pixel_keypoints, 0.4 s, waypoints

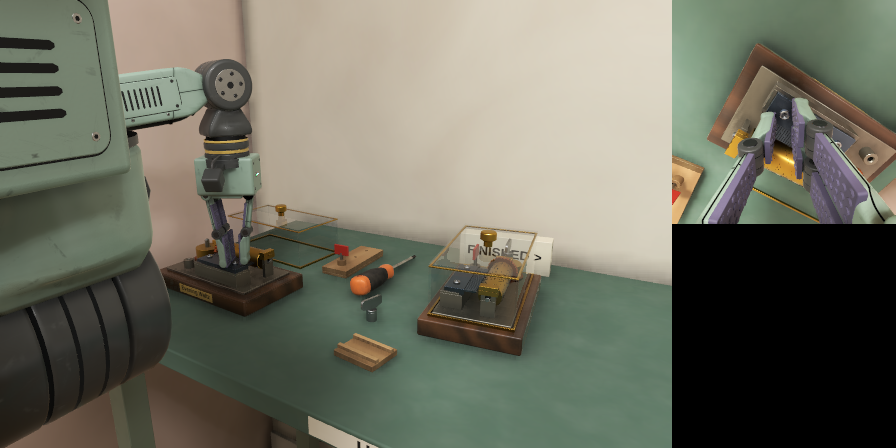R -153 43 755, 2 96 28, -100 0 9, 14. Base. Camera 1143, -3 -96 -28

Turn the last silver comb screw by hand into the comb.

R389423497404534515387543478 B500500500
